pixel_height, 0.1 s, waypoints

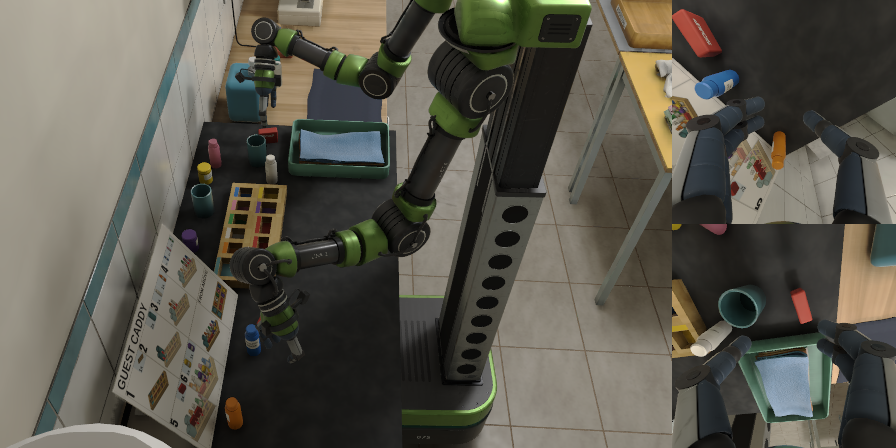R -177 1273 1590, 0 100 0, 10 0 100, 73, tips 0 -46 145, 12 45 147, -12 45 146. L -90 1271 784, 0 100 1, 70 0 -71, 43, tips 0 30 146, 12 -29 147, -12 -30 147. Base. Camera 1416, 2 74 67, 100 -2 0

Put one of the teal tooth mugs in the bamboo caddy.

R266112142500501500501t500500500i500499500m500499500 L281347147499500501499t500499500i500502500m500501500 B541567478
